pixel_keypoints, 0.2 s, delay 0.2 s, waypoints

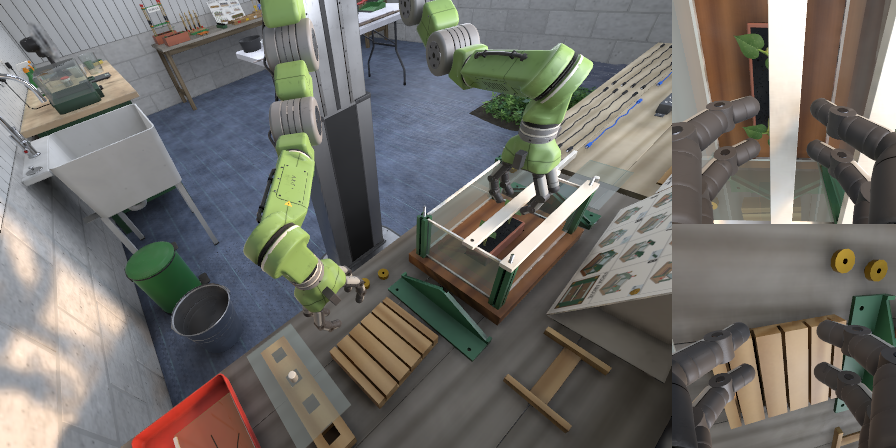R 12 166 635, 38 54 75, 68 -71 16, 49, tips 18 -33 147, 18 32 147, -18 32 146, -18 -32 147. L 388 -54 664, 16 71 68, 60 48 -64, 37, tips 18 27 146, 18 -26 147, -18 -27 146, -18 27 146. Base. Camera 661, -17 -72 -68

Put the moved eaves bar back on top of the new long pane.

R480585499494636501515601499t500500500i500500500m500500500r500500500 L692396512689475514666460507t500500500i500501500m500500500r500499500 B500501500
